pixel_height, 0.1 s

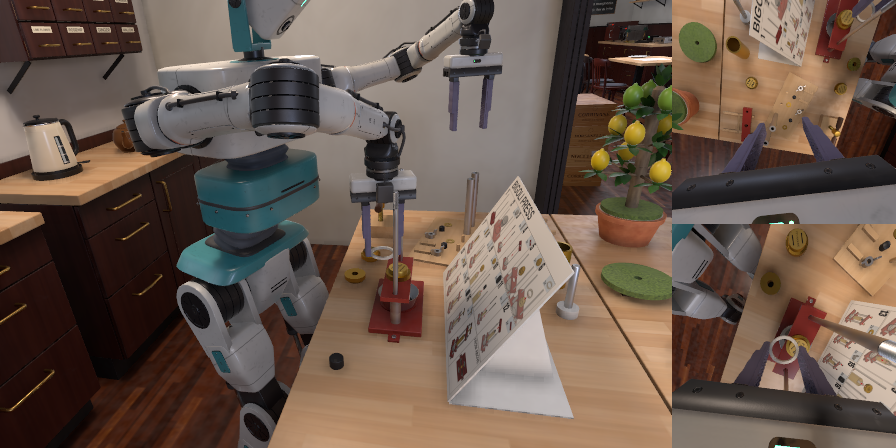R 76 421 803, -1 100 0, 100 0 4, 52. L 323 222 1075, 0 100 0, -99 0 -12, 67. Base. Camera 571, -2 41 91, 100 6 0

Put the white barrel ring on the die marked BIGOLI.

R395254135500491499492 L467124349 B500500500
